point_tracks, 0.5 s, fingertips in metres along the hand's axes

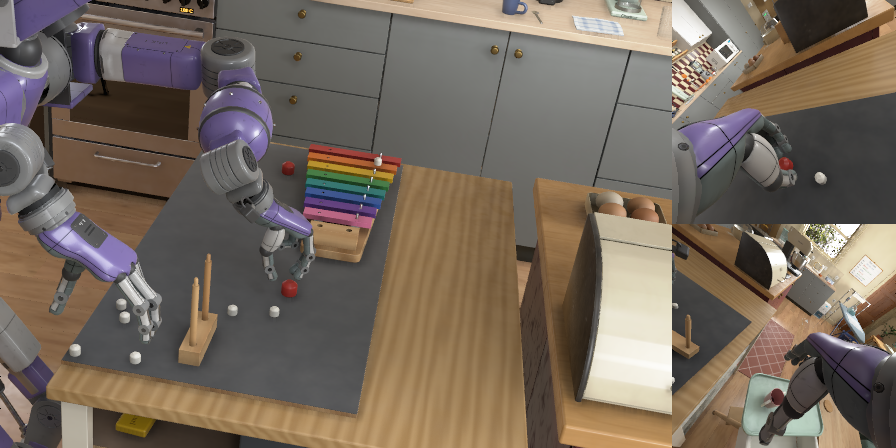R -279 109 1142, -12 87 47, 98 17 -7, 96, tips 15 -12 123, 21 106 124, 4 106 125, -13 107 122. L -84 78 1551, -12 87 48, -88 13 -45, 26, tips 15 -26 124, 24 -67 125, 6 -67 125, -10 -40 66. Base. Camera 1767, 12 -87 -48
0: (103.4, 226.8, 1.085)
1: (56.9, 305.0, 1.146)
2: (149.9, 322.0, 1.138)
3 thumb: (0.015, -0.012, 0.123)
4 index: (0.021, 0.106, 0.124)
5 middle: (0.004, 0.106, 0.125)
6 ring: (-0.013, 0.107, 0.122)
10: (290.9, 206.2, 1.493)
11: (270.9, 272.6, 1.540)
12: (296.6, 268.4, 1.561)
13 thumb: (0.015, -0.026, 0.124)
14 index: (0.024, -0.067, 0.125)
15 middle: (0.006, -0.067, 0.125)
16 ring: (-0.010, -0.040, 0.066)
base: (0.000, 0.000, 0.000)

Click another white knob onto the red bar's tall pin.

0: (103.1, 226.6, 1.085)
1: (56.8, 304.8, 1.146)
2: (149.8, 321.7, 1.138)
10: (281.1, 226.9, 1.474)
11: (261.3, 294.0, 1.520)
12: (287.2, 289.3, 1.541)
14 index: (0.024, -0.067, 0.126)
